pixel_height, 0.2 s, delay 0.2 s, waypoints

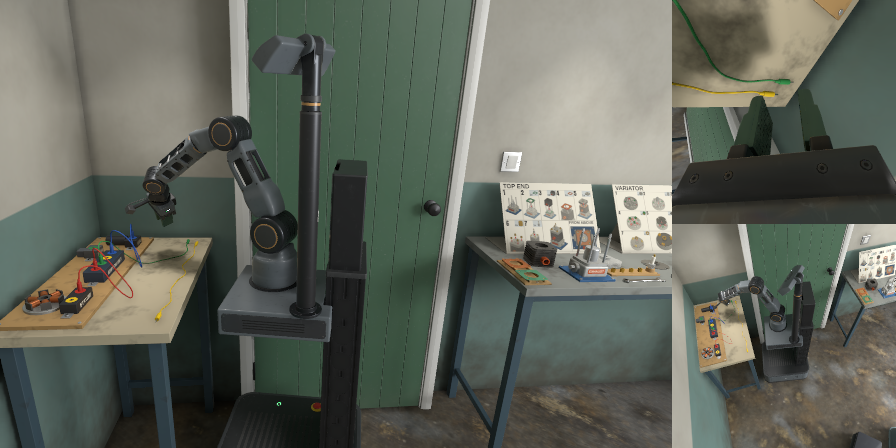R -595 491 1439, -11 86 49, -70 -42 57, 30. Base. Camera 631, 1 32 95, 100 -5 0

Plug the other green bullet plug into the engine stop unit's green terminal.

R173219122520478481500 B500500500
